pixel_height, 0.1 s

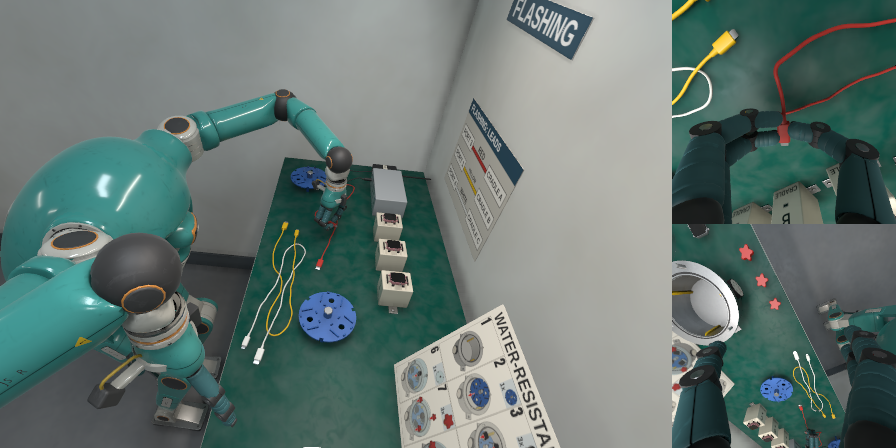R -155 491 207, -1 100 0, -89 0 46, 126, tips 0 -75 146, 12 74 147, -12 74 147. L 56 720 826, -1 100 0, 65 1 76, 6, tips 0 12 129, 12 -10 129, -12 -11 131. Base. Camera 769, 7 65 75, 99 -10 0

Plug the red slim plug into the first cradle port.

R184386277i500500500 L335221057500484500494t500489493i500507496m500510494 B500500500
